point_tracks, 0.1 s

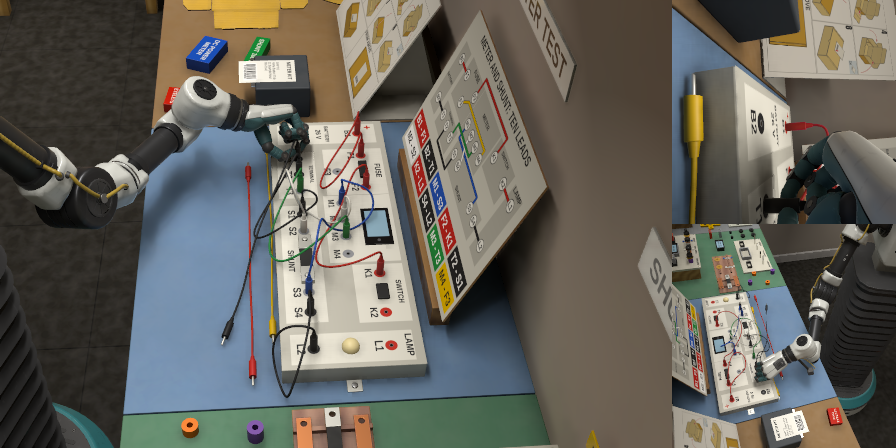R -68 -128 1693, 57 78 25, 68 -63 39, 0, tips 15 38 104, 18 59 109, 7 45 63, -10 43 55, -22 42 50. Base. Camera 1131, 3 -72 -69
0: (260.4, 102.7, 1.662)
1: (294.9, 157.9, 1.689)
2: (302.3, 151.6, 1.697)
3: (0.015, 0.038, 0.104)
4: (0.018, 0.059, 0.109)
5: (0.007, 0.045, 0.063)
6: (-0.010, 0.043, 0.055)
7: (-0.022, 0.042, 0.050)
base: (0.000, 0.000, 0.000)

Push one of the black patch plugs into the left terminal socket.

0: (260.4, 107.3, 1.668)
1: (294.4, 162.5, 1.695)
2: (301.8, 156.2, 1.703)
3: (0.022, 0.063, 0.085)
4: (0.025, 0.030, 0.085)
7: (-0.022, 0.042, 0.051)
